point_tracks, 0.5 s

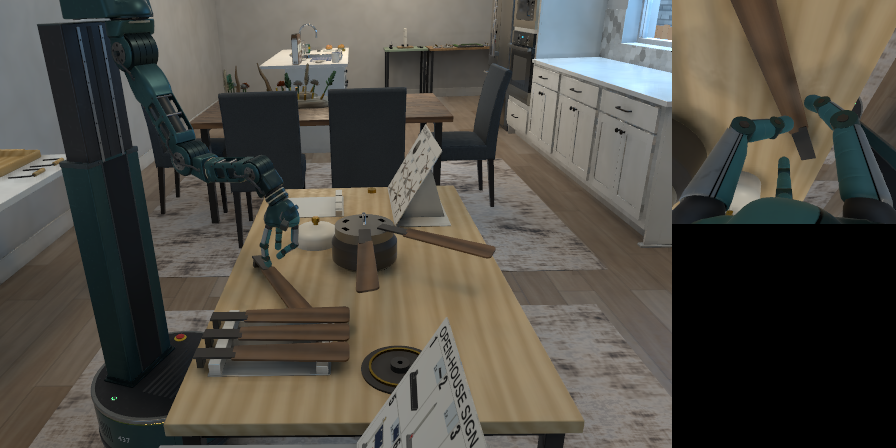R -150 88 1501, -6 95 31, -94 -16 31, 67, tips 0 4 145, 32 19 160, -73 42 153. Base. Camera 723, -3 -93 -37
0: (280.7, 213.4, 1.463)
1: (294.3, 258.5, 1.487)
2: (265.1, 252.8, 1.514)
3: (0.000, 0.004, 0.145)
4: (0.032, 0.019, 0.160)
5: (-0.073, 0.042, 0.153)
base: (0.000, 0.000, 0.000)

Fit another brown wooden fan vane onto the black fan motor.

0: (283.7, 221.3, 1.461)
1: (294.5, 266.6, 1.489)
2: (267.5, 257.5, 1.523)
4: (0.032, 0.018, 0.160)
